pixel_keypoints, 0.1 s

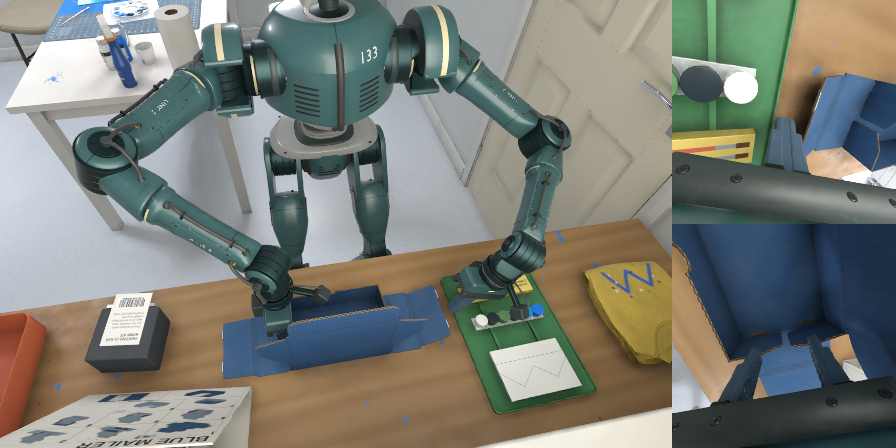R -106 206 807, 2 64 77, 15 76 -64, 55. L 262 181 879, -41 62 67, -90 -13 -42, 0. Base. Camera 1576, 0 -62 -79

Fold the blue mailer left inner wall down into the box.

R439609513446626514448681511 L653580500613622500620623500 B500500500
